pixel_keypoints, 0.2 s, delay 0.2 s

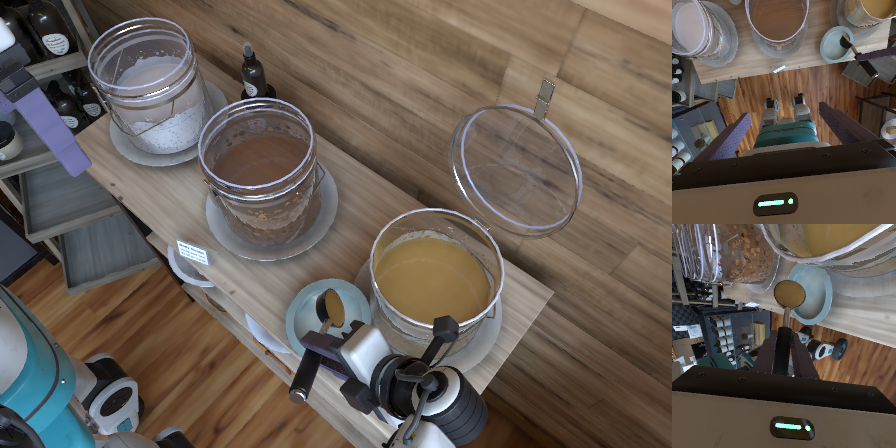R -26 178 755, -55 -2 84, 49 80 34, 26. L -325 -104 583, 4 51 86, 75 55 -36, 128. Camera 886, -4 -51 -86

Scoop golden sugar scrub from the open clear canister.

R546735530483677510487693501 L141228501
